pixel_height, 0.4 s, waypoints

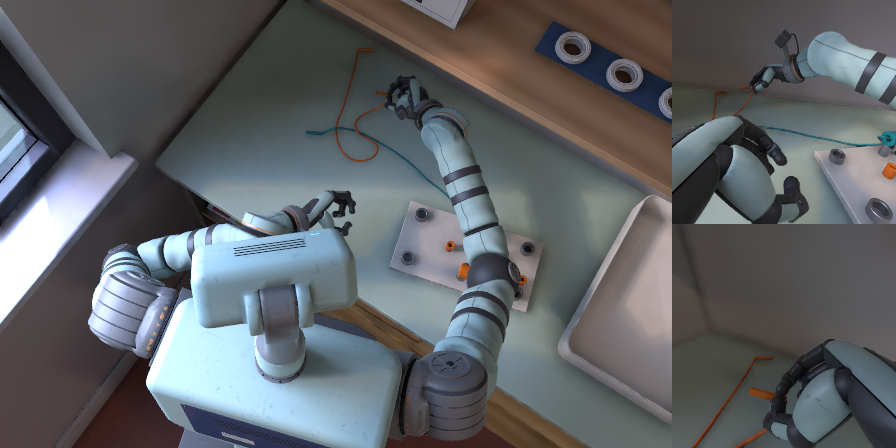R 115 1274 722, -69 68 26, 34 -1 94, 0, tips 15 30 91, 16 44 92, 5 37 54. L 39 1254 442, 77 61 -18, -22 0 -97, 8, tips 15 -25 90, 15 -54 92, 5 -37 62. Base. Camera 1342, 1 95 33, 100 -1 0

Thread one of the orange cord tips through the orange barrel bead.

R390123102498451495501t501506497i501494496m500500499 L352218088500500500499t500500500i501501500m500500500 B500500500
